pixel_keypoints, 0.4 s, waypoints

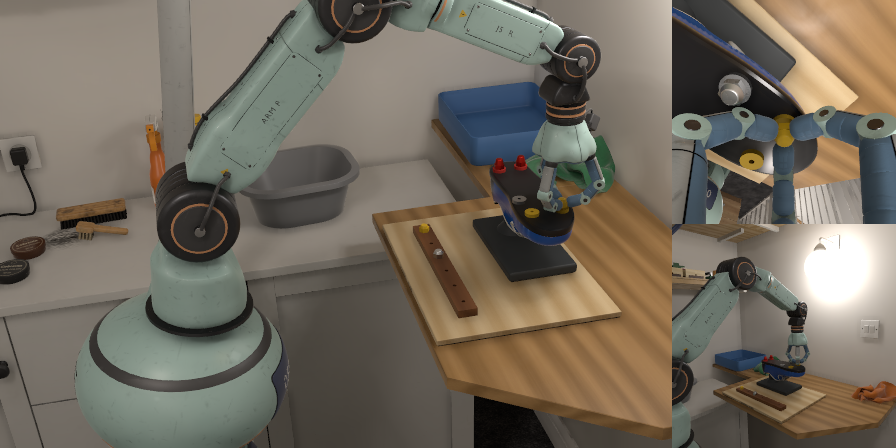R 365 -29 1386, 8 89 46, 31 41 -86, 13, tips 0 -14 132, 13 6 132, -13 7 132. Base. Camera 1690, -7 -88 -46

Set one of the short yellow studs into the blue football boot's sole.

R726369499726468495720475505t500502499i497498498m504498497 B500500500
